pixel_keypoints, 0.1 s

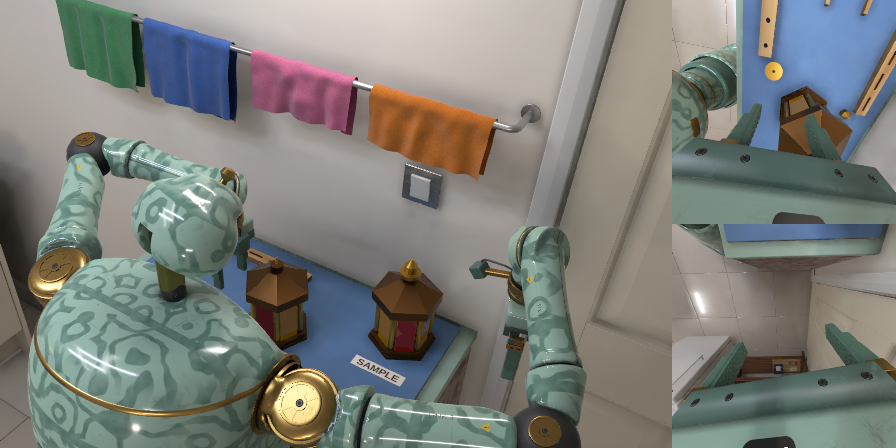R 301 209 1153, -3 80 59, 33 -55 76, 110. L -219 102 1407, -3 80 60, 56 -48 67, 61. Base. Camera 1119, 4 -80 -60

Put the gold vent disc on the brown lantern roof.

R689604500670723500680644500 L381533517398583518371617515 B500500500
